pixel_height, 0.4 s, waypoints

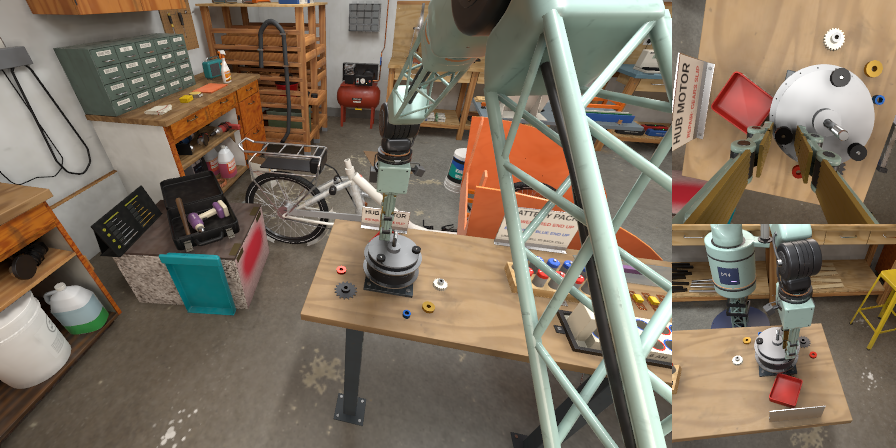R 154 584 745, 0 100 0, -12 0 -99, 35. Base. Camera 732, 0 60 80, 100 0 0

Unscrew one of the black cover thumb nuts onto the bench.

R384228147500503500465 B500499500
